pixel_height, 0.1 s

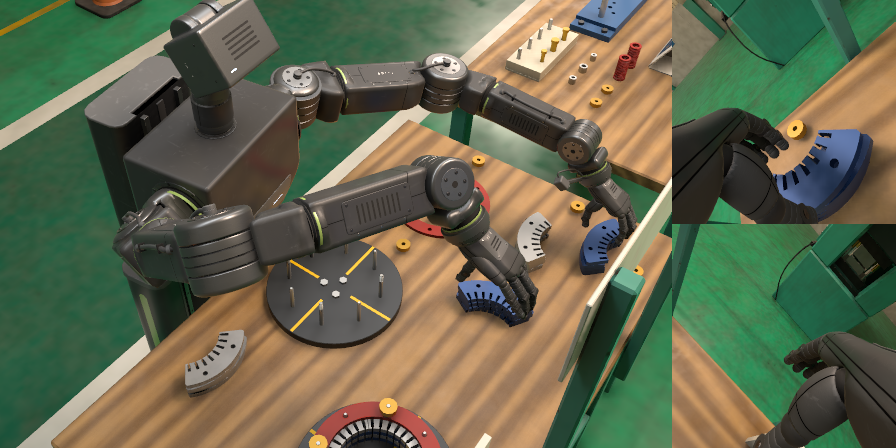R 218 835 668, 0 100 0, 88 0 -48, 81, tips 13 -10 103, 18 89 104, 3 90 105, -11 90 102, -24 88 86. L 530 1106 1033, 0 100 0, -81 0 59, 58, tips 12 -4 105, 18 -75 105, 3 -75 105, -10 -75 102, -23 -77 91. Base. Camera 1172, -1 72 69, 100 1 0

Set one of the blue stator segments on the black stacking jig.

R493288337500500500500 L602230066500500500501t501500500i500500500m500501500r500500500l500499500 B500500500
